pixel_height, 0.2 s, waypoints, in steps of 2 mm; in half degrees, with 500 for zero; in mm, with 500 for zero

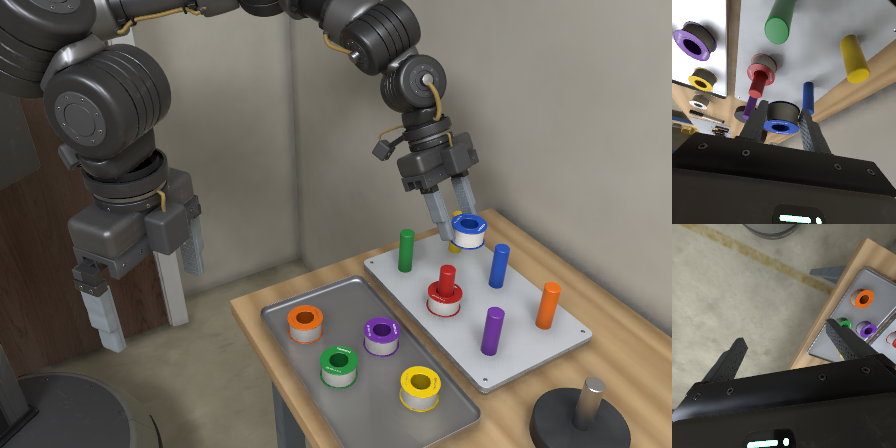R -179 407 452, 0 100 0, 44 0 90, 110. L 175 509 719, 34 86 -39, 75 0 66, 44. Camera 1366, 0 58 82, 100 0 0

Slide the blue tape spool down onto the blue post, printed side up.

R155297479500500500500 L489220429500504500497
